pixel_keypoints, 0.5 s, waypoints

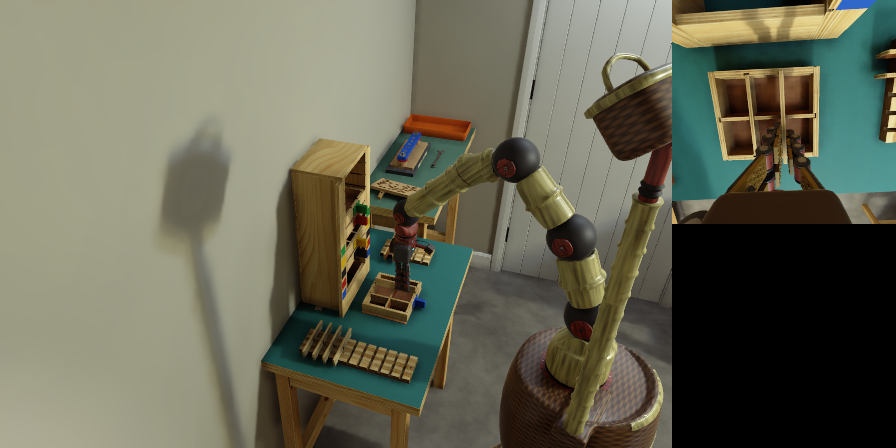R 221 196 1843, 3 83 56, 39 -53 76, 5. Base. Camera 1268, -3 -82 -56

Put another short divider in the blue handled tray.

R567549504565594506567590502 B500500500
